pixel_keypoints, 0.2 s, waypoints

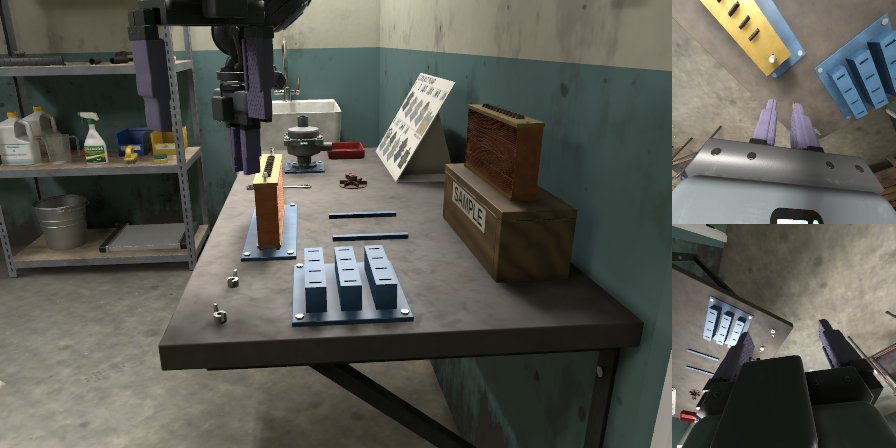R -113 -104 488, 2 95 33, -73 23 -64, 94. L -150 -98 887, 1 94 33, 69 23 -68, 23. Base. Camera 374, -2 -95 -33

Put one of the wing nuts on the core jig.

R364127500 L399312480415426482395420480 B500500500
